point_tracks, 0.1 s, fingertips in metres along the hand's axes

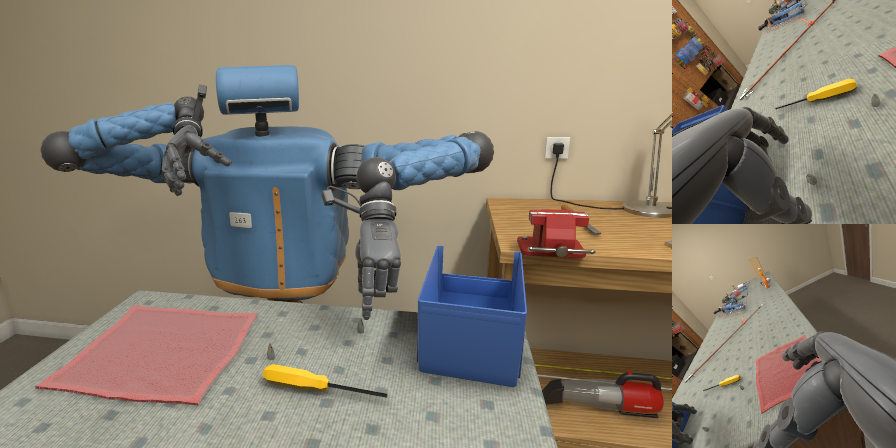R -280 -114 1011, 70 65 -30, -64 39 -66, 96, tips 17 -13 122, 29 106 123, 6 107 125, -18 107 121. L 56 129 837, -7 95 30, -13 -30 94, 53, tips 17 1 124, 28 -93 125, 6 -44 75, -13 -40 67. Camera 452, -3 -95 -31
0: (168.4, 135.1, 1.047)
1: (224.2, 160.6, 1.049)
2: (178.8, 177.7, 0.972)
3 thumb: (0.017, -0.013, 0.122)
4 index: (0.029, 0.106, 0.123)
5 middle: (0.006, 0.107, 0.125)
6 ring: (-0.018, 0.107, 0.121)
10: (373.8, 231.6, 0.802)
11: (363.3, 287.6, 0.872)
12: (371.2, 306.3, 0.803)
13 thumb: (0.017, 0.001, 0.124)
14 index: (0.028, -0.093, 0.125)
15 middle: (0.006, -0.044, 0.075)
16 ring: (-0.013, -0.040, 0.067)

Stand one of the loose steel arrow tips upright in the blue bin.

0: (168.4, 135.2, 1.047)
1: (224.1, 160.6, 1.049)
2: (178.7, 177.7, 0.972)
10: (373.7, 231.4, 0.802)
11: (364.0, 289.3, 0.865)
12: (370.2, 304.1, 0.810)
13 thumb: (0.017, -0.012, 0.123)
14 index: (0.027, -0.083, 0.125)
